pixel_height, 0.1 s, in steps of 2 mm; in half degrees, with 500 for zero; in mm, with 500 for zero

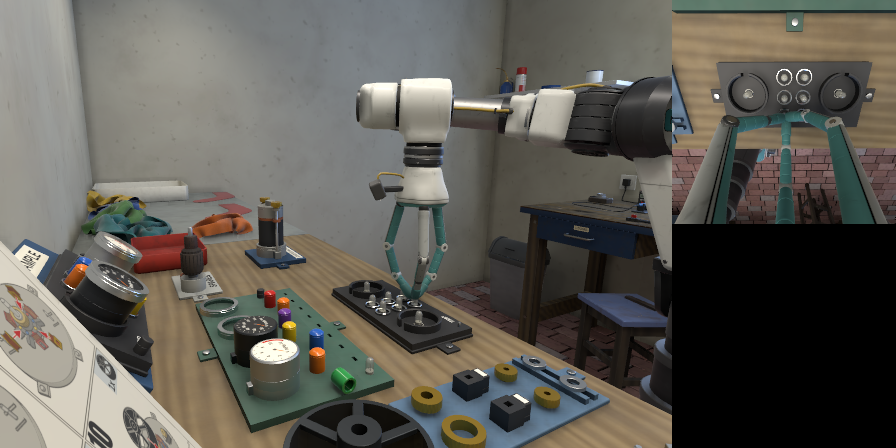R 130 238 618, -1 100 0, 4 0 100, 0, tips 0 -4 198, 6 4 200, -4 6 199. Camera 1126, 0 20 98, 100 -1 0

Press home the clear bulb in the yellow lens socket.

R414295440501500499500t500504500i490494497m508491497
